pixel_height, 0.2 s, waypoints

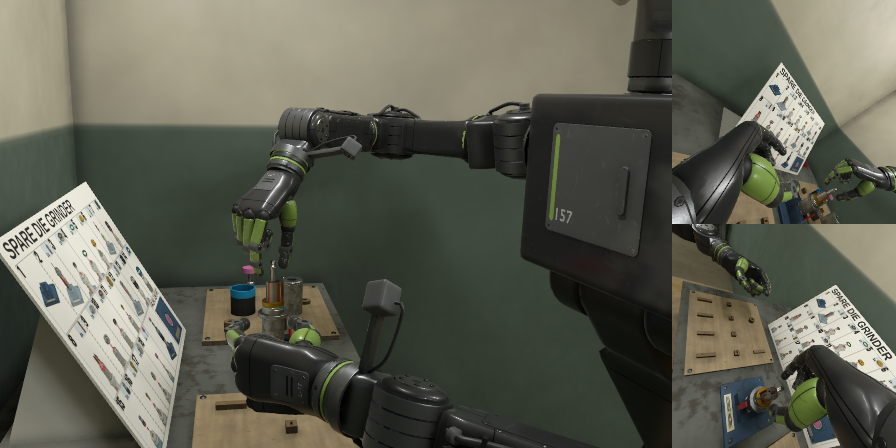R -91 252 905, 2 100 -3, -55 -2 -84, 25, tips 15 19 124, 15 74 126, 7 44 75, -10 40 66, -21 39 59. L -68 252 657, -15 0 99, 99 0 15, 25, tips 15 -19 124, 15 -74 125, 7 -43 74, -10 -40 66, -21 -39 59. Base. Camera 415, 0 20 98, 100 -2 0

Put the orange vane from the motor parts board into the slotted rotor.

R272263164504497501501t500500500i500500500m500500500r500500500l500500500 L268325162500500500499t500501500i500499500m500500500r500500500l500500500 B500500500
